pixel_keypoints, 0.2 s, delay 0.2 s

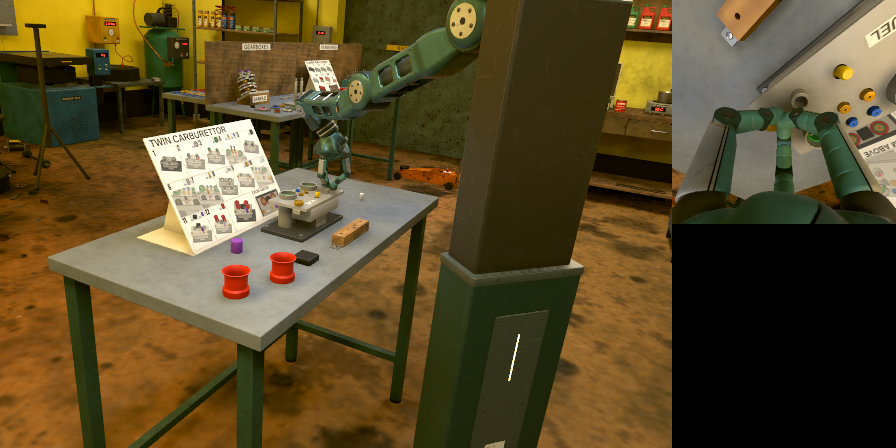R -20 -110 1554, -7 94 33, -99 -10 7, 0, tips 0 -9 145, -2 -1 141, -9 5 149. Base. Camera 545, 7 -94 -35

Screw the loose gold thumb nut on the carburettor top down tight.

R500380508504441508490439509t500488507i521512511m491505503 B500500499
